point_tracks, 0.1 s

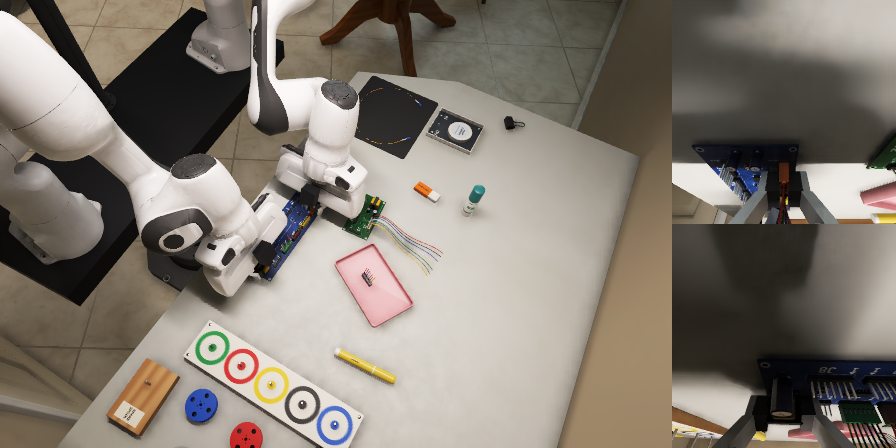R -151 87 909, 28 64 72, 50 -73 46, 24. L -47 -37 980, -19 70 69, 86 46 -22, 7. Camera 859, 4 -49 -87
0: (235.7, 228.3, 0.823)
1: (255.2, 273.8, 0.899)
2: (267.6, 257.1, 0.919)
10: (323.1, 163.4, 0.897)
11: (318.8, 208.9, 0.977)
12: (308.6, 203.5, 0.983)

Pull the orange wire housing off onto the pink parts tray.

0: (237.2, 228.2, 0.827)
1: (258.7, 270.1, 0.907)
2: (264.3, 262.7, 0.917)
10: (322.6, 163.8, 0.891)
11: (317.9, 207.8, 0.975)
12: (310.1, 203.7, 0.979)
